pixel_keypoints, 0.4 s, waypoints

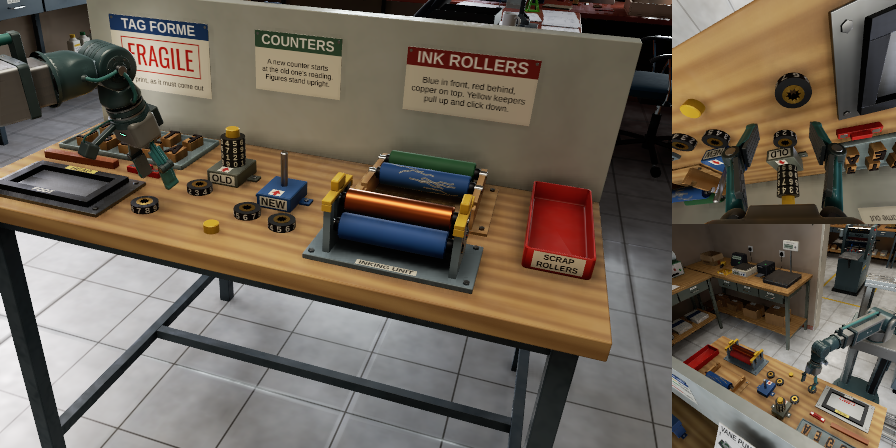R -330 -89 1127, 16 72 67, -79 -32 53, 64. Base. Camera 1388, 4 -88 -47

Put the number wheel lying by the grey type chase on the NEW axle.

R278363496317456490293432498 B500500500
